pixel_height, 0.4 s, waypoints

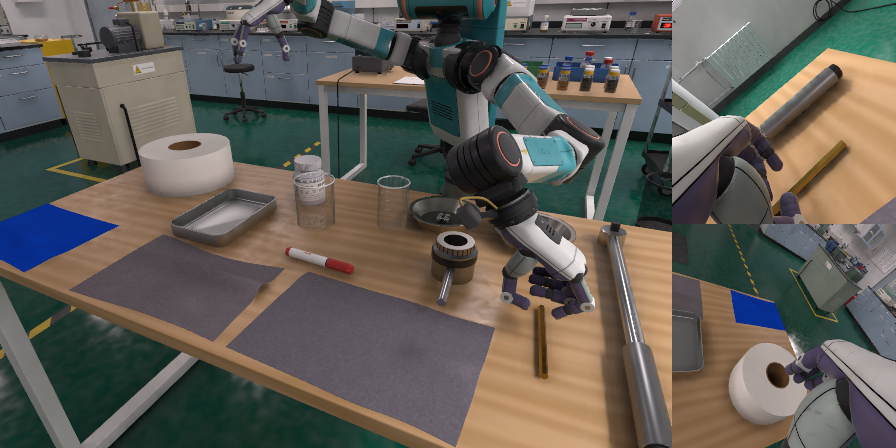R -180 119 1080, 0 100 0, -95 0 -31, 93, tips 15 -10 122, 21 103 119, 4 105 123, -13 105 119, -28 101 98. L 261 383 445, -3 100 -6, -85 0 52, 10, tips 17 -27 104, 18 -68 105, 6 -37 87, -9 -31 78, -18 -33 70. Camera 419, -1 47 88, 100 3 0

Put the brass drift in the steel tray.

R261056300500500500500 L546329022499482500501t500500500i500500500m500500500r500500500l500501501
